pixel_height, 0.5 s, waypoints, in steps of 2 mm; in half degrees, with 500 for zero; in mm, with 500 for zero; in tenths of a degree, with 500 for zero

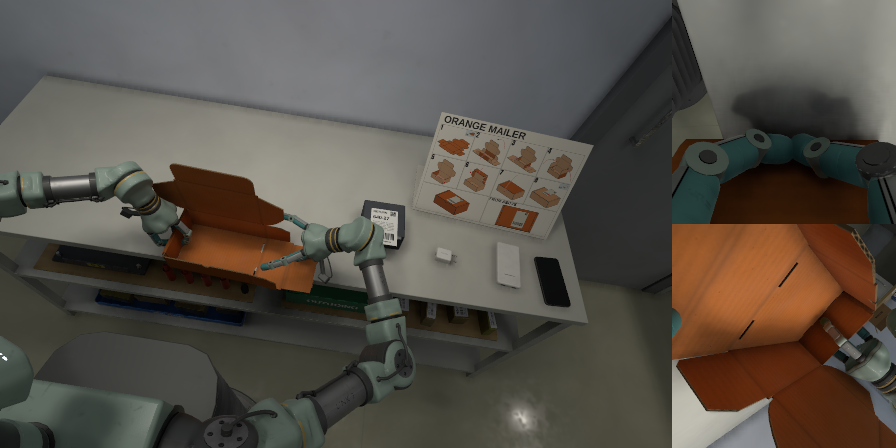R -62 870 490, -82 55 16, -56 -83 -4, 142, tips 0 -82 147, 71 41 147, -71 41 146. L -344 934 532, 23 97 -4, -33 12 94, 7, tips 0 12 144, 6 3 141, -11 -10 144. Base. Camera 1754, 8 84 54, 100 -9 0

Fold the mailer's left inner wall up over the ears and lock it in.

R282247438499500502500t500481490i500500500m500500501 L179237410495500474493t500497498i496496499m506508496 B500500500
